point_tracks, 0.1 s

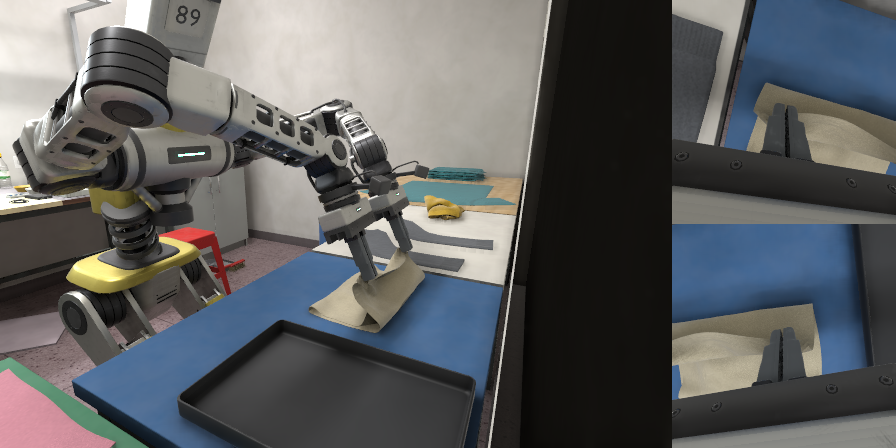R 56 82 598, 36 93 7, -43 24 -87, 2. L 147 44 739, 37 93 6, -44 23 -87, 2. Base. Camera 319, 0 -97 -26
0: (342.6, 205.2, 0.589)
1: (369.9, 268.6, 0.608)
2: (365.4, 273.1, 0.589)
10: (384.1, 191.0, 0.732)
11: (403.3, 245.5, 0.729)
12: (406.0, 242.6, 0.748)
base: (0.000, 0.000, 0.000)

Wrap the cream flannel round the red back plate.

0: (320.0, 208.8, 0.615)
1: (343.9, 270.4, 0.635)
2: (339.2, 274.3, 0.617)
10: (366.6, 194.1, 0.756)
11: (382.5, 247.5, 0.757)
12: (385.4, 244.9, 0.775)
